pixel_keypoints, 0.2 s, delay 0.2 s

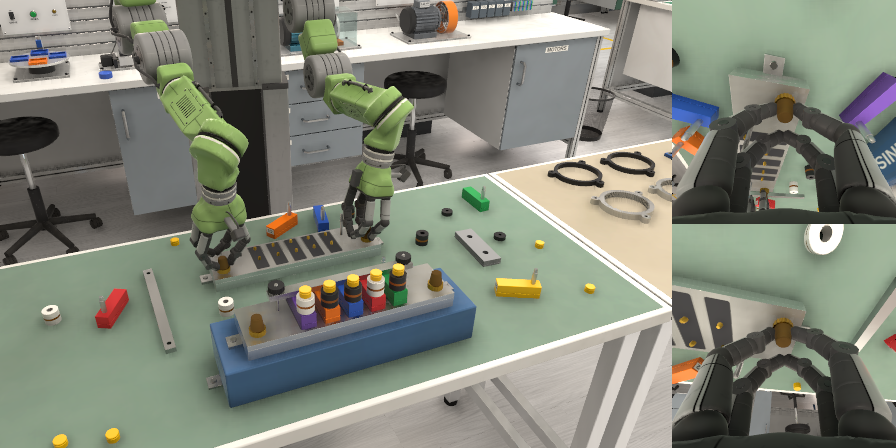R -225 62 1104, -14 75 65, -82 29 -50, 13, tips 18 -15 146, 18 14 146, -18 5 146, -18 -5 146. L 50 15 1180, -19 89 41, 51 44 -73, 14, tips 18 15 147, 18 -14 146, -18 -5 146, -18 5 146. Base. Camera 680, 0 -85 -52

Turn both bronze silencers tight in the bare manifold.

R379477499393546496383545511t500513494i500482492m500482491r500518491 L537431496522510510522503504t500486494i500519492m500518491r500482491 B500500500
